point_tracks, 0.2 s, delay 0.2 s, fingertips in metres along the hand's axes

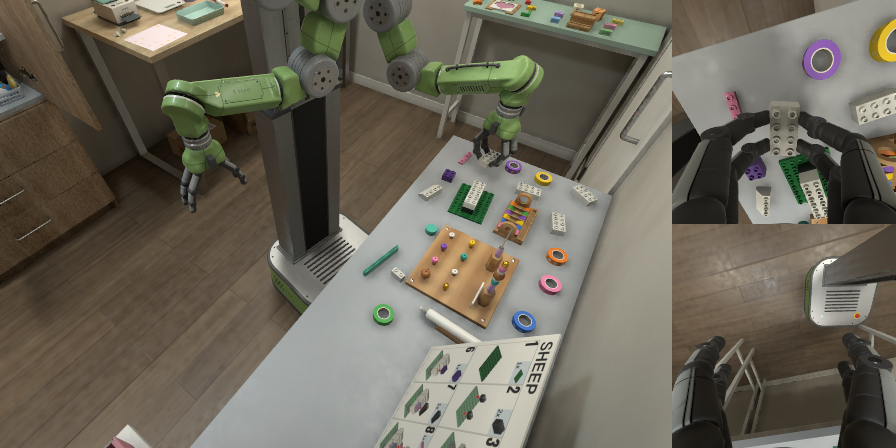R -309 -87 971, 0 65 76, 74 -52 43, 126, tips 18 -74 147, 18 74 147, -18 74 147, -18 -74 147. L 453 -197 1117, 0 65 76, 62 59 -51, 25, tips 18 20 145, 18 -20 146, -18 -21 145, -18 20 146. Base. Camera 786, 0 -65 -76
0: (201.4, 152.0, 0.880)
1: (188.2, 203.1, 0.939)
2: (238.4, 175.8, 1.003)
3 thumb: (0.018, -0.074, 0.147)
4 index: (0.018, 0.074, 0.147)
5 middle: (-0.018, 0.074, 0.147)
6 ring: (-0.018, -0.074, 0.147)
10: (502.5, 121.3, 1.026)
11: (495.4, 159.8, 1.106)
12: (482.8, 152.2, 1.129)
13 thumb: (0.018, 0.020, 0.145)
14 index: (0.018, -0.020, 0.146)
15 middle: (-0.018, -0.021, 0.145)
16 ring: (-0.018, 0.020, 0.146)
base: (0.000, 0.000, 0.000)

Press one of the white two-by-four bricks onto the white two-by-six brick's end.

0: (201.4, 151.9, 0.880)
1: (188.3, 203.0, 0.940)
2: (238.4, 175.7, 1.003)
10: (503.2, 119.9, 1.015)
11: (494.0, 157.4, 1.100)
12: (484.9, 152.6, 1.114)
13 thumb: (0.018, -0.011, 0.129)
14 index: (0.018, 0.023, 0.118)
15 middle: (-0.018, 0.024, 0.118)
16 ring: (-0.018, -0.024, 0.118)
